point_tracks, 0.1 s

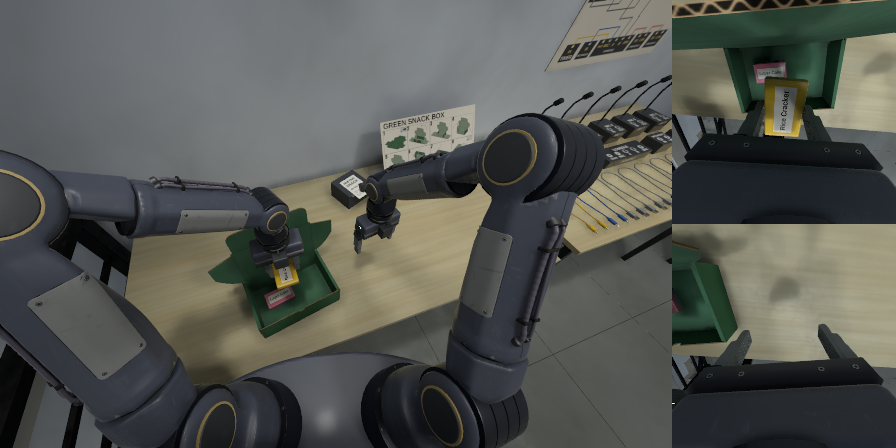R 109 51 765, 0 61 79, 88 -38 30, 97. L -132 112 663, 0 62 79, 94 -26 21, 54. Base. Head -5 52. Camera 797, 0 -61 -79
0: (377.9, 214.2, 0.670)
1: (355.3, 248.7, 0.747)
2: (388.8, 232.8, 0.782)
10: (274.3, 240.5, 0.568)
11: (297.0, 263.1, 0.670)
12: (268.3, 271.9, 0.655)
base: (0.000, 0.000, 0.000)
head: (-0.086, 0.907)

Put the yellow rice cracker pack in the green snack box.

0: (377.8, 214.2, 0.670)
1: (355.2, 248.6, 0.747)
2: (388.7, 232.8, 0.782)
10: (288.9, 245.5, 0.613)
11: (306.5, 265.3, 0.717)
12: (283.3, 274.3, 0.700)
